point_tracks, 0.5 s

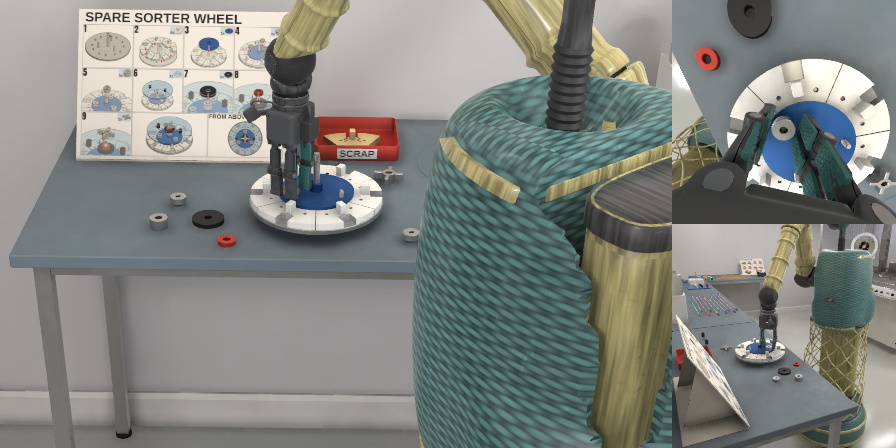R -80 -74 1997, -1 88 47, 49 -40 77, 35. Base. Camera 958, 2 -88 -47
0: (289.7, 119.1, 1.940)
1: (282.0, 187.2, 1.976)
2: (298.1, 175.8, 2.018)
base: (0.000, 0.000, 0.000)

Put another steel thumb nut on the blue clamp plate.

0: (289.7, 110.1, 1.933)
1: (282.7, 178.9, 1.967)
2: (297.4, 167.2, 2.011)
